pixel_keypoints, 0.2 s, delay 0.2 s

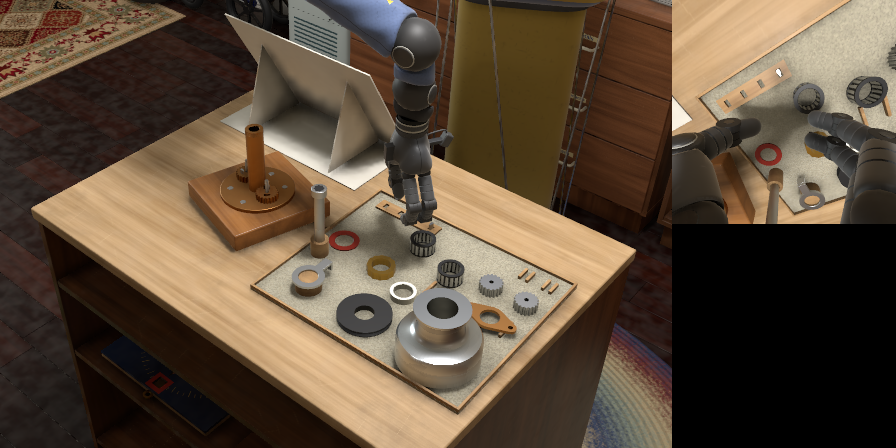R 136 -34 1791, -1 78 63, 30 61 -74, 55, tips 0 -40 164, 15 38 166, -15 38 166. Base. Camera 1175, 0 -78 -62

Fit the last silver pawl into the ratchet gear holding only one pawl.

R592425495578486493596515497t500500500i500500500m500500500 B500500500
